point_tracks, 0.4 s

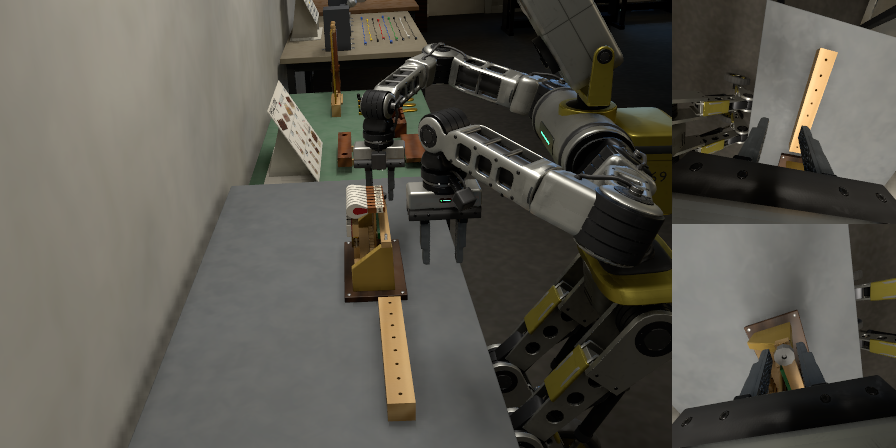R 101 -67 1502, 6 90 44, 99 -1 -11, 34. L 172 50 1074, 6 90 43, -100 5 4, 42. Base. Camera 1522, -6 -90 -43
0: (378.0, 143.2, 1.449)
1: (367.8, 193.8, 1.505)
2: (391.7, 193.4, 1.499)
10: (442.4, 185.2, 1.022)
11: (422.4, 254.6, 1.075)
12: (460.7, 252.9, 1.073)
base: (0.000, 0.000, 0.000)

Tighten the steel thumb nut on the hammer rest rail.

0: (378.3, 143.1, 1.449)
1: (372.1, 197.4, 1.485)
2: (387.1, 189.6, 1.520)
10: (442.5, 185.2, 1.022)
11: (422.4, 254.7, 1.075)
12: (460.7, 253.0, 1.073)
